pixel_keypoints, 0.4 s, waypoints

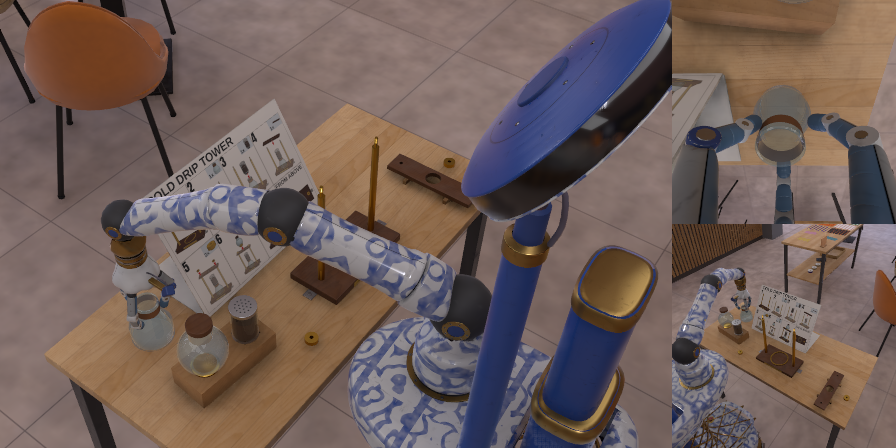R -385 168 1704, 0 70 72, -92 28 -27, 60, tips 0 -37 147, 34 19 147, -34 19 147. Base. Camera 1435, 1 -70 -71

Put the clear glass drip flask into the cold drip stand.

R299564500326615499293630501t500502499i493497500m508496500 B500500500
